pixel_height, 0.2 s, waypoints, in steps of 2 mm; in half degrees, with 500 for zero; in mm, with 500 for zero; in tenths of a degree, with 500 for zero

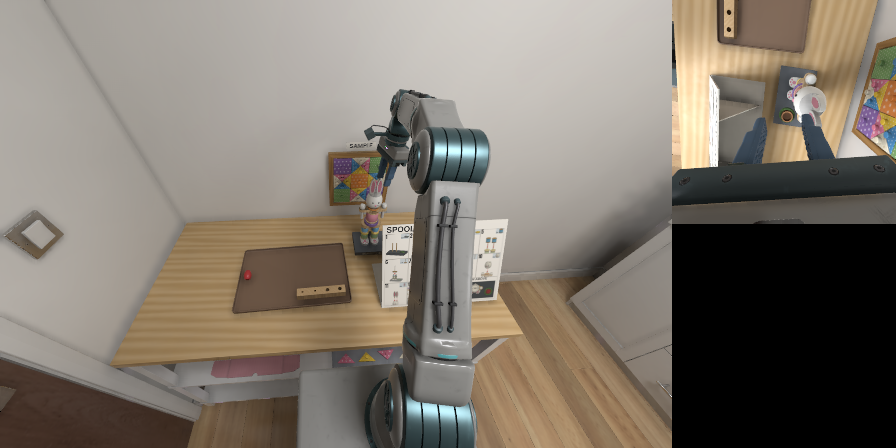R 157 437 661, -14 99 -5, -29 1 96, 39. Base. Camera 1561, 0 70 72, 100 0 0

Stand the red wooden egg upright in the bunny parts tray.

R366185554500482500500 B500500500
